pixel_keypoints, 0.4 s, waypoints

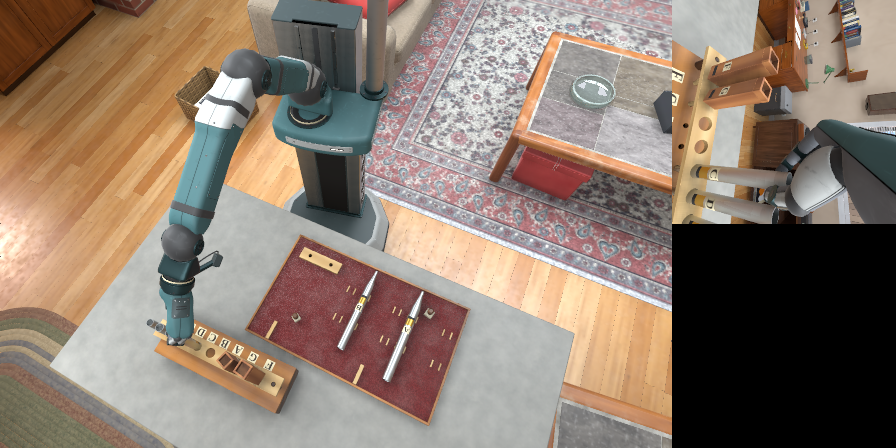R -355 240 882, -50 52 69, 27 85 -45, 8, tips 15 31 125, 15 61 126, 7 45 63. Base. Camera 1154, -5 -45 -89

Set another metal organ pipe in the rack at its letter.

R364621531337655500339667504t501509498i501491497m500500500 B500500500
